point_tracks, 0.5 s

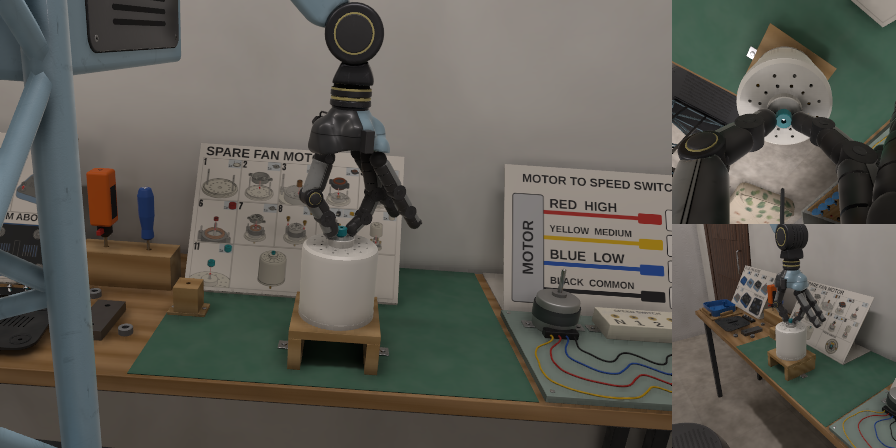R 10 -2 895, -6 95 30, 89 -8 44, 14, tips 0 -20 176, 30 113 166, 0 17 178, -30 113 167. Base. Camera 1285, 6 -95 -32
0: (346.6, 144.5, 0.859)
1: (331.6, 222.5, 0.888)
2: (351.0, 220.8, 0.903)
3: (0.000, -0.020, 0.176)
4: (0.030, 0.113, 0.166)
5: (0.000, 0.017, 0.178)
6: (-0.030, 0.113, 0.167)
base: (0.000, 0.000, 0.000)

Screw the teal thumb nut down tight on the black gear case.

0: (346.5, 144.5, 0.859)
1: (330.8, 222.6, 0.887)
2: (351.7, 220.7, 0.903)
3: (0.000, -0.021, 0.176)
4: (0.030, 0.114, 0.167)
5: (0.000, 0.018, 0.178)
6: (-0.030, 0.114, 0.167)
